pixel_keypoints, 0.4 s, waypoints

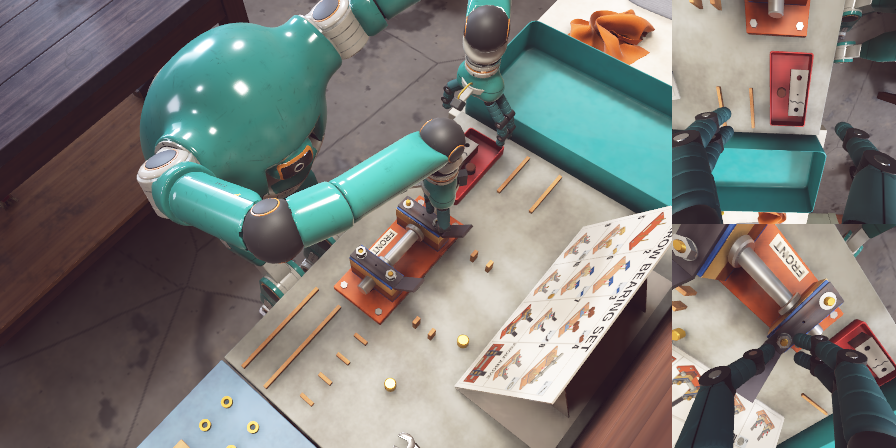R 191 -17 1246, 11 48 87, -12 -86 49, 20, tips 0 -19 146, 12 18 147, -12 18 147. L 267 -200 1278, 10 49 87, -74 -55 40, 115, tips 0 66 145, 12 -65 147, -12 -65 147. Base. Camera 1209, -11 -49 -86

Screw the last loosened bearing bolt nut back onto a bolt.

R594434492600501492588473494t500498500i500501500m500501500 L643279500608317501668369499t500500500i500500500m500500500 B500500500
